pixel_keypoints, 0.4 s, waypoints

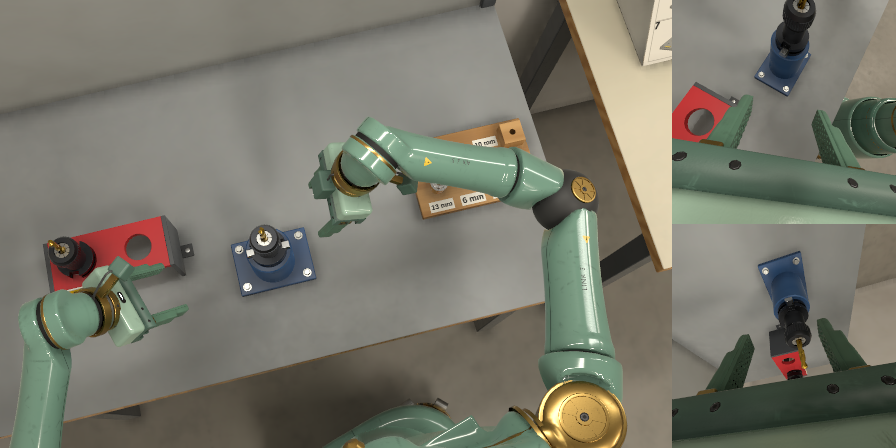R -22 -26 1214, -36 34 87, 19 94 -28, 70. L -262 103 1214, 55 -14 82, 53 82 -22, 66. Camera 2240, -1 -26 -97

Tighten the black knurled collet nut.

R558405513505419501523498502 L271624500
